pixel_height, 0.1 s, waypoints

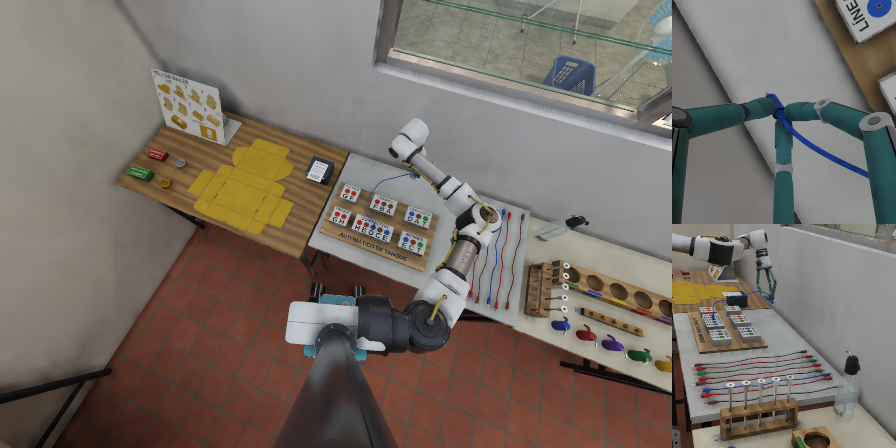R 368 926 600, 33 94 2, -94 33 -10, 6, tips 0 -15 201, 5 4 200, -6 3 200. Base. Camera 1108, 0 93 36, 100 0 0

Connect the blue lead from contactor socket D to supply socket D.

R419174232495499532494t500508498i496496498m503494498 B500501500
